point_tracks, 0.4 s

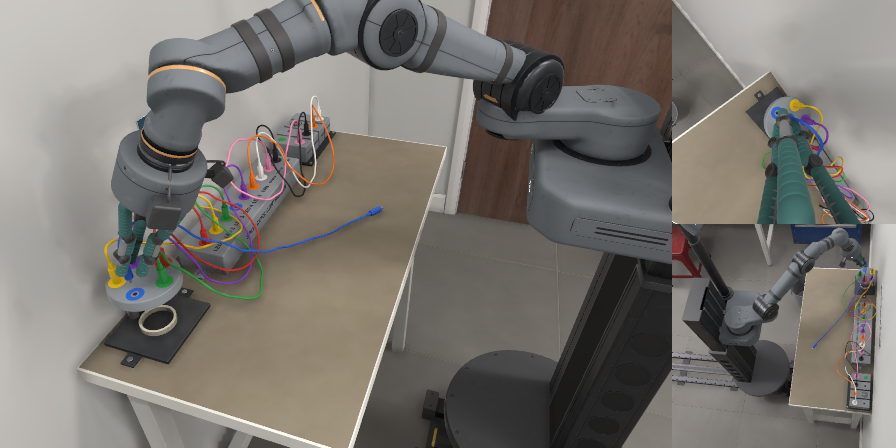R -284 55 691, -44 69 58, -89 -43 -15, 15. Base. Camera 632, -1 -80 -61
0: (150.2, 201.4, 0.621)
1: (143.5, 267.6, 0.693)
2: (119.6, 257.1, 0.688)
base: (0.000, 0.000, 0.000)

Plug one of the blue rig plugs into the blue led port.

0: (151.7, 205.5, 0.625)
1: (141.3, 269.3, 0.697)
2: (123.6, 261.6, 0.693)
